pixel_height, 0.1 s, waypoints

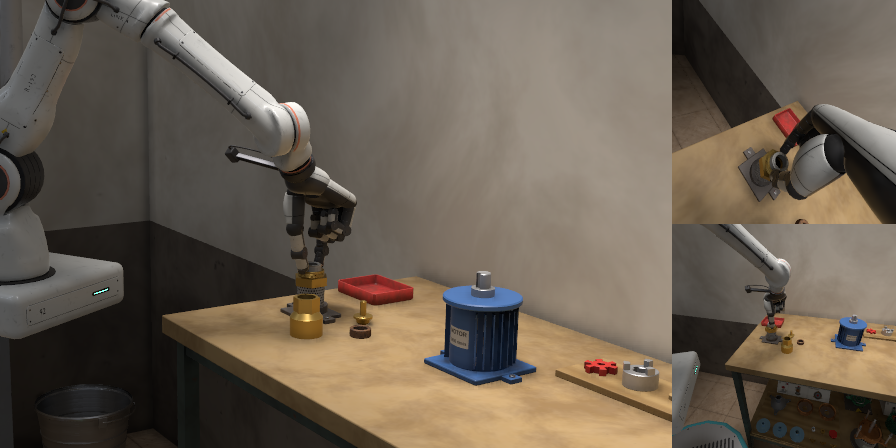R -38 479 2027, 0 100 -1, 52 0 85, 18, tips 21 40 176, 21 95 178, 9 64 89, -14 61 79, -31 59 72. Base. Camera 585, 0 20 98, 100 -2 0

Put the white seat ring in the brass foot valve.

R310259106500501499499t500500500i500501500m500500501r500500500l501499501 B501500500
